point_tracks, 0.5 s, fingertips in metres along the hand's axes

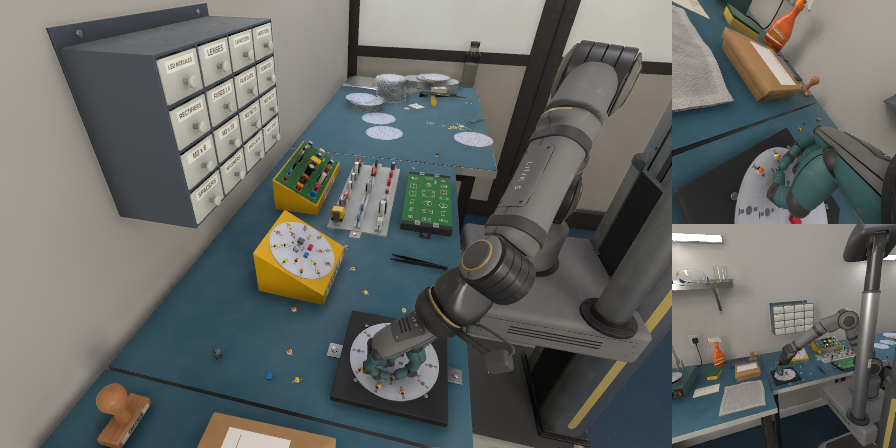R 74 214 514, -2 81 58, -100 1 -5, 0, tips 15 29 91, 16 45 92, 6 36 59. Base. Camera 488, 1 -82 -58
0: (398.2, 319.0, 0.445)
1: (395.3, 375.8, 0.515)
2: (381.1, 376.2, 0.514)
3 thumb: (0.015, 0.029, 0.091)
4 index: (0.016, 0.045, 0.092)
5 middle: (0.006, 0.036, 0.059)
base: (0.000, 0.000, 0.000)

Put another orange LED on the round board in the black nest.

0: (397.5, 321.4, 0.446)
1: (395.1, 377.5, 0.517)
2: (381.0, 378.5, 0.515)
3 thumb: (0.014, 0.030, 0.089)
4 index: (0.016, 0.043, 0.090)
